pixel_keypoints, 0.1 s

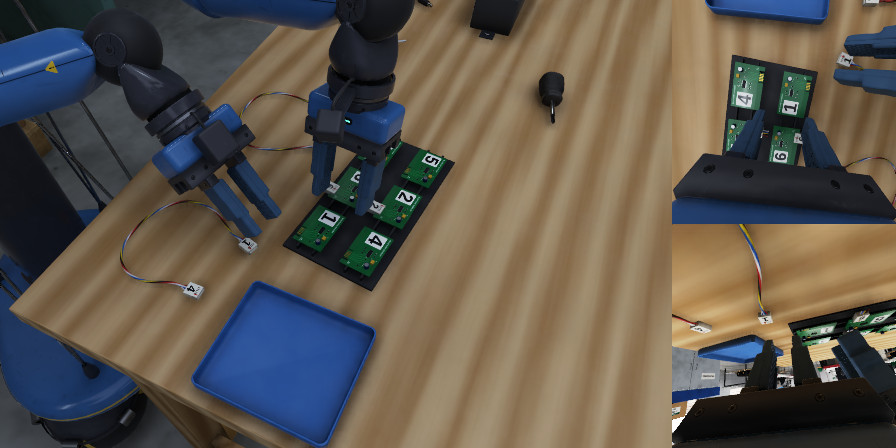R -89 -7 583, 56 77 30, 61 -64 48, 23. L 8 -39 612, -12 76 63, -85 -40 33, 50. Camera 506, -1 -61 -79

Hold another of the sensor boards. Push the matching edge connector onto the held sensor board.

R339370505393516501419481500 L510322501473441501521474501
